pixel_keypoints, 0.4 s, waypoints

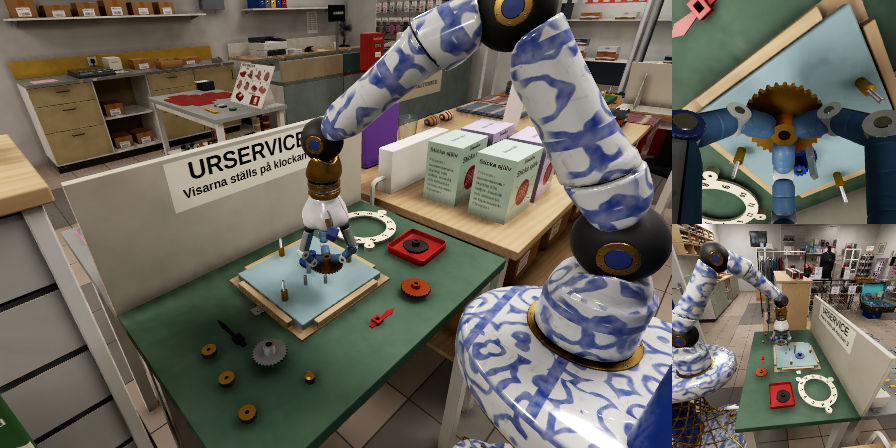R -19 75 767, 2 87 49, -94 -15 31, 14, tips 0 -15 132, 14 8 132, -12 6 132. Base. Camera 549, -2 -87 -49

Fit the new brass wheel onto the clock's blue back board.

R486479557493553556483551550t500512492i484489487m515493488 B500500500
